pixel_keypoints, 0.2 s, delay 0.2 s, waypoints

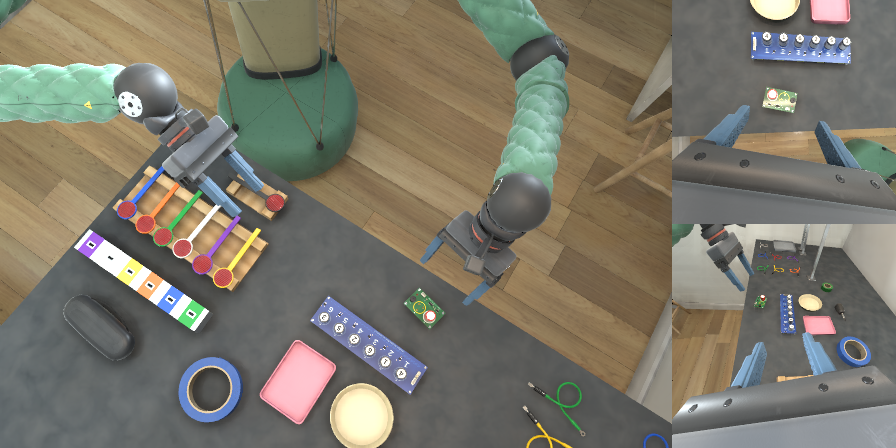R -148 -45 800, 64 70 32, -48 68 -55, 52. L 199 94 881, -33 60 73, -68 -69 26, 92. Camera 976, 0 -33 -94

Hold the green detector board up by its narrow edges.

R372381506433447509413483516 L628558536576577536618638541
